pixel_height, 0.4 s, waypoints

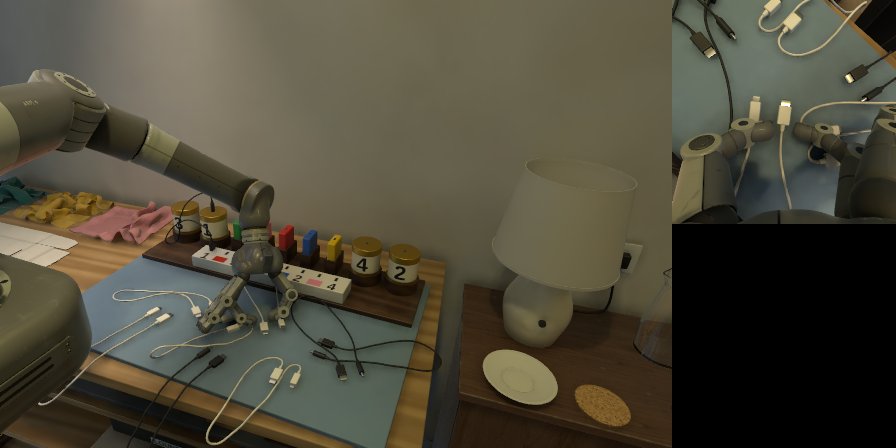R -140 607 720, 13 85 -52, -93 -7 -36, 21, tips 0 -23 157, 30 122 159, 0 21 160, -30 125 157. Base. Camera 627, 2 45 89, 100 -4 0

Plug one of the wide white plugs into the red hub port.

R261322019500500500488t500506501i500502498m500493500r500500500 B500500500
